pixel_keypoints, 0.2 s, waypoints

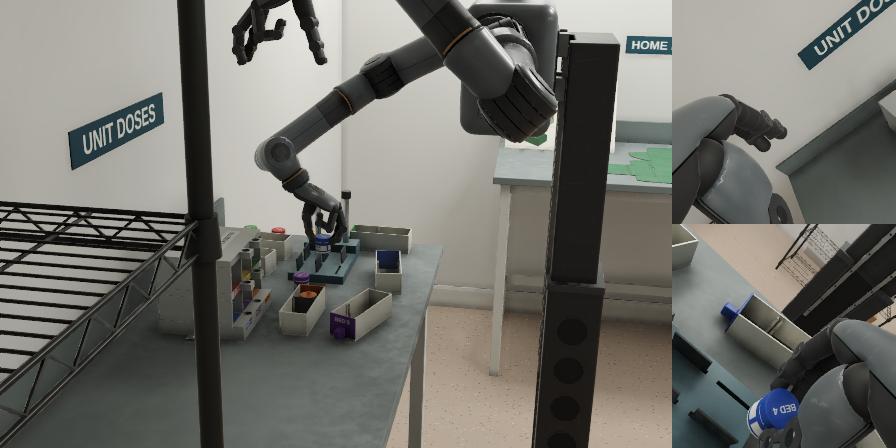R -28 31 2024, -1 95 31, 99 4 -10, 29, tips 16 22 123, 25 68 125, 6 67 124, -14 43 56. L -82 -256 1356, 0 95 31, 98 7 -20, 96, tips 17 13 122, 29 -106 123, 6 -107 125, -13 -40 67. Base. Camera 771, 0 -95 -31

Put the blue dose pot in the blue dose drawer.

R494442501486518499501517502t501511498i499493499m500496499r500500500 L444134500t500500500r500500500 B500500500
